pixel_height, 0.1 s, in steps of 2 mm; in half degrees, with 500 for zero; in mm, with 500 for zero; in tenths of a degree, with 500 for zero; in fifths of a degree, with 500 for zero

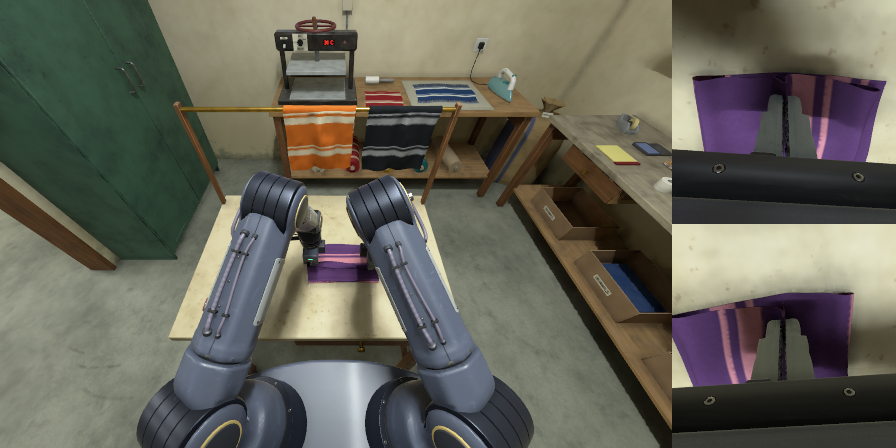R 123 774 458, 0 100 0, -1 0 -100, 3. L -81 775 473, 0 100 0, 0 0 100, 2. Base. Head 0 50. Camera 1599, 0 77 64, 100 0 0

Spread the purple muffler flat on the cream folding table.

R370266410500500500503 L312262409500500500502 B500500500 E500500
